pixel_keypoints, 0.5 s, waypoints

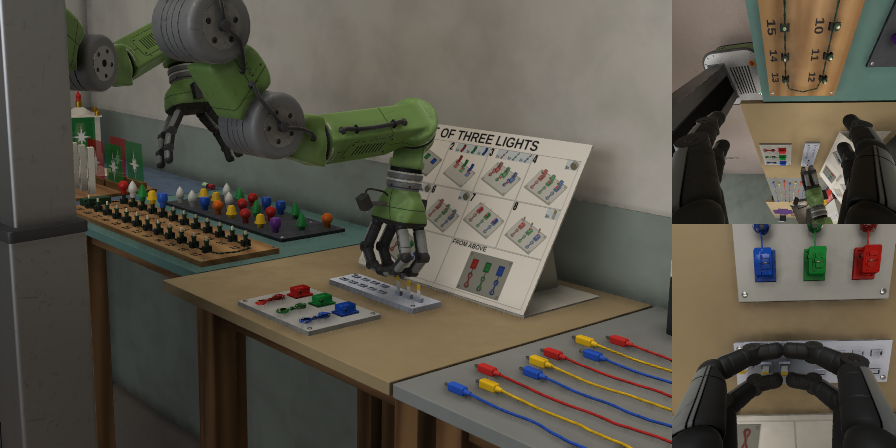R 90 89 1677, -14 98 11, -61 -17 77, 0, tips 18 -7 130, 18 6 130, -18 9 131, -18 -9 131. L -263 -131 1946, 21 97 -10, 82 -12 56, 126, tips 18 74 147, 18 -74 147, -18 -74 147, -18 74 147. Base. Camera 489, 0 -98 -21

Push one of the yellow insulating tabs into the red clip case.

R552447497546556496536552498t500501499i500499499m500497498r500504498 L352309500397393500329402500 B500500500
